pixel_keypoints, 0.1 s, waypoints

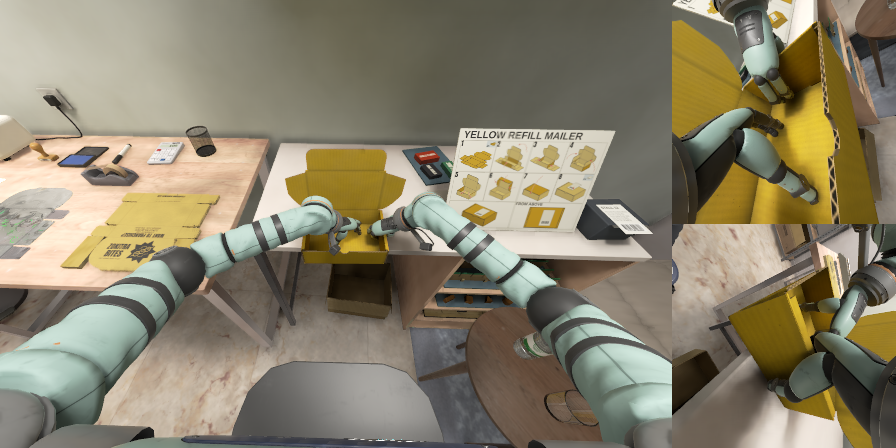R 134 37 694, 7 30 95, -100 3 6, 6, tips 13 27 104, 17 45 104, 4 46 104. L 32 48 691, -4 59 81, -80 47 -38, 81, tips 13 10 103, 18 -89 104, 2 -87 104. Base. Head 1 47. Camera 574, 0 -64 -77

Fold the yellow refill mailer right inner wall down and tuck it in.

R548499503548517502537518503t501498499i501503500m500503500 L513490514496538510522514511t500500500i500500501m502496502 B499500500
